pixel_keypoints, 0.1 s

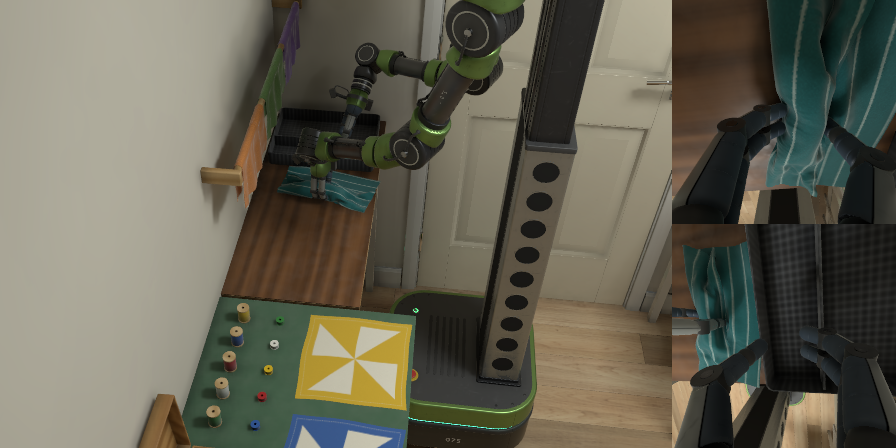R 26 -265 2374, -29 78 55, 13 -54 83, 35, tips 0 -27 145, 12 25 146, -12 25 146. L -39 -87 2292, 0 74 67, 33 -63 70, 36, tips 0 48 145, 12 -5 147, -12 -5 147. Base. Camera 1506, 0 -74 -68

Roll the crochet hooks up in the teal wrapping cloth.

R520314500506373498509359502t500500500i500500500m500500500 L485404500488448498483460503t500492500i500505498m500506498 B500500500
